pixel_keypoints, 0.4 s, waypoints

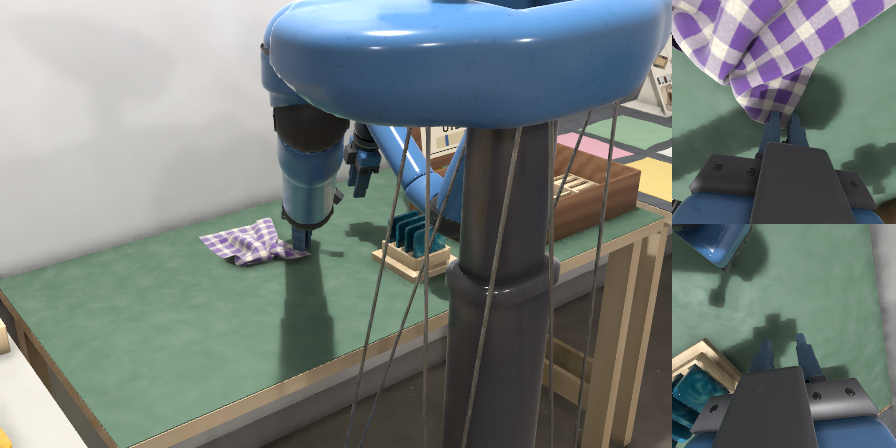R 50 -89 1971, -16 77 62, -29 -64 71, 34. L -79 46 1926, -1 92 40, 54 -33 77, 14. Base. Camera 1678, -1 -91 -42

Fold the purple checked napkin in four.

R529382500 L464458496471524498459533497 B500500500
